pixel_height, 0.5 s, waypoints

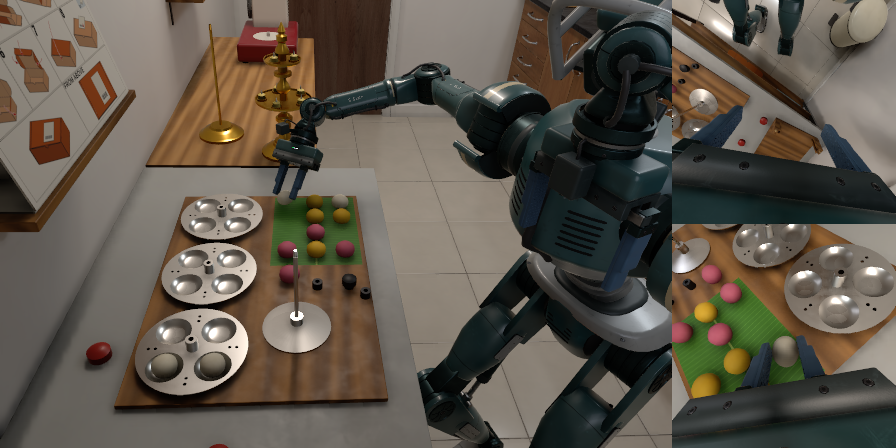R -105 667 1064, -30 74 -60, -89 1 45, 35. L 264 338 444, 0 100 0, 44 0 -90, 110. Base. Camera 729, 2 58 81, 100 -3 0

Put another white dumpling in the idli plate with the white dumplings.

R244226082500506500499 L567244391 B500500500
